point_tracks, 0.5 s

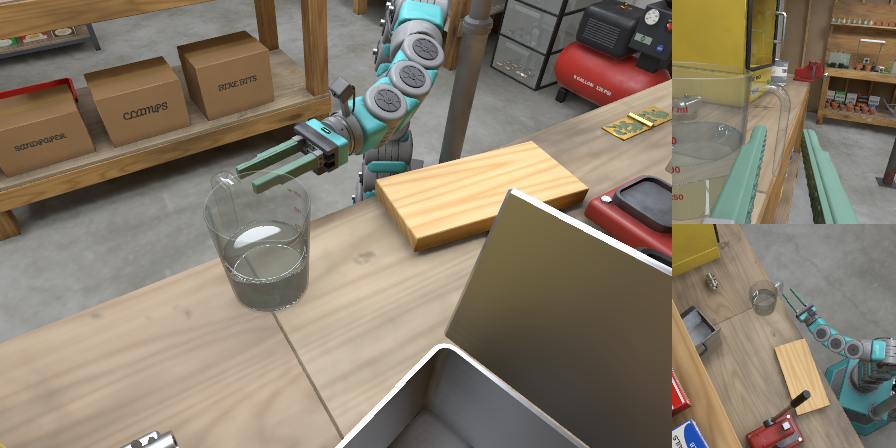R -112 -64 611, -77 46 -45, -64 -54 55, 30. Camera 1362, -1 -71 -70
0: (321.4, 143.1, 0.665)
1: (262.7, 185.3, 0.598)
2: (242.8, 167.6, 0.625)

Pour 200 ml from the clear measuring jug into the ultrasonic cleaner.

0: (288.3, 158.3, 0.639)
1: (223.2, 204.3, 0.571)
2: (204.1, 185.0, 0.599)
